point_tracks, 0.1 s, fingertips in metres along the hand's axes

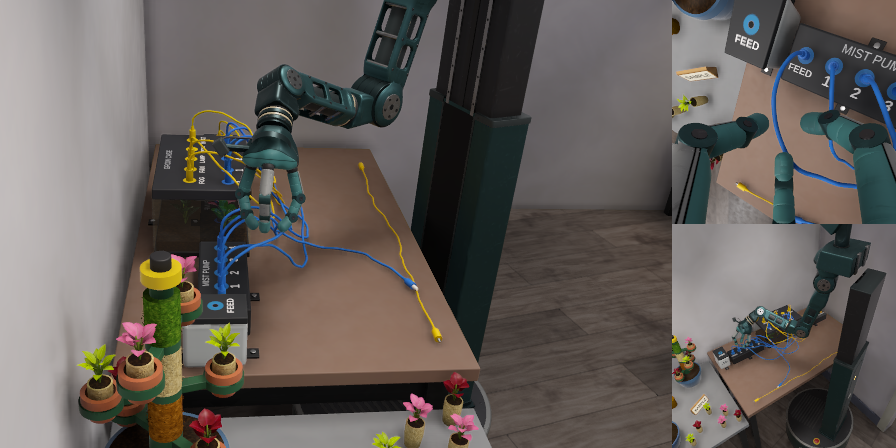R -117 -3 1228, -8 99 9, 1 -9 100, 37, tips 0 -25 153, 22 13 153, -26 15 153. Base. Camera 1529, 8 -89 -45
0: (270.9, 150.0, 1.217)
1: (263.7, 223.0, 1.200)
2: (267.2, 220.0, 1.256)
3 thumb: (0.000, -0.025, 0.153)
4 index: (0.022, 0.013, 0.153)
5 middle: (-0.026, 0.015, 0.153)
base: (0.000, 0.000, 0.000)

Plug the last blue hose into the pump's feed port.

0: (292.5, 154.4, 1.232)
1: (285.4, 225.5, 1.215)
2: (283.7, 224.5, 1.254)
3 thumb: (0.000, -0.019, 0.151)
4 index: (0.016, 0.009, 0.150)
5 middle: (-0.019, 0.011, 0.151)
